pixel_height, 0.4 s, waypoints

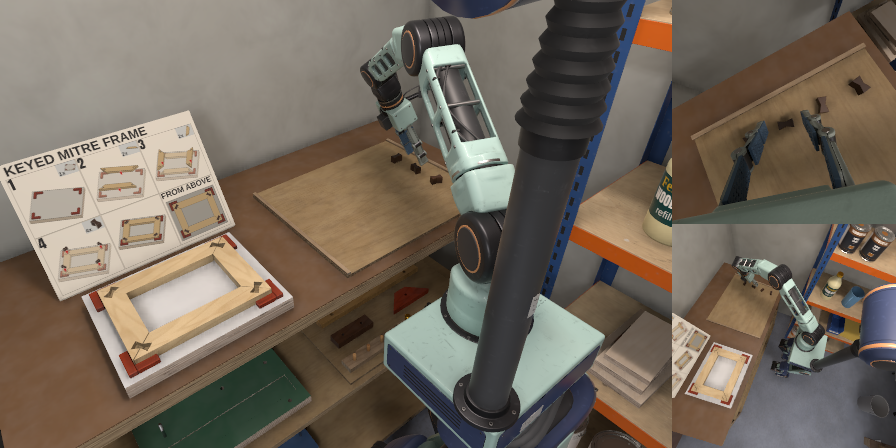R 199 658 1211, 40 90 17, 40 0 -92, 60. Base. Camera 732, -2 60 80, 100 4 0

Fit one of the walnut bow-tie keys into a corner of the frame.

R414154063500502500500 B500500500
